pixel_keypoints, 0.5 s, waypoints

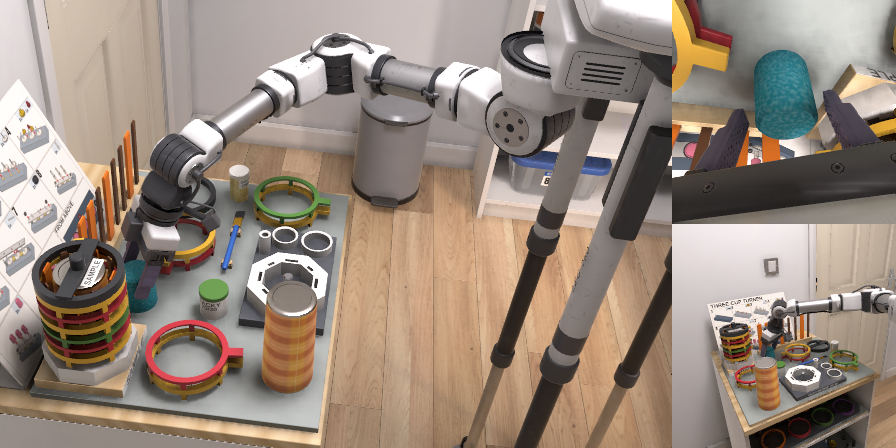R -325 82 1319, -40 79 47, 41 61 -68, 75. Base. Camera 1005, 8 -76 -64

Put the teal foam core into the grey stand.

R322486500296553493306595507 B500500500
